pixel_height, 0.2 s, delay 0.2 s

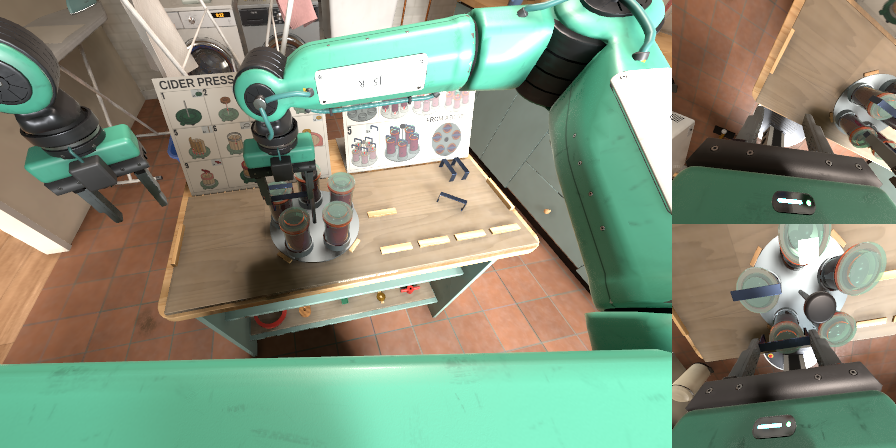R -93 361 344, 0 100 0, 98 0 20, 71. L -327 311 272, 0 100 0, 85 0 52, 57. Camera 540, 0 80 60, 100 0 0

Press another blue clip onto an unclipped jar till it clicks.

R291206148500500500474 L137205229
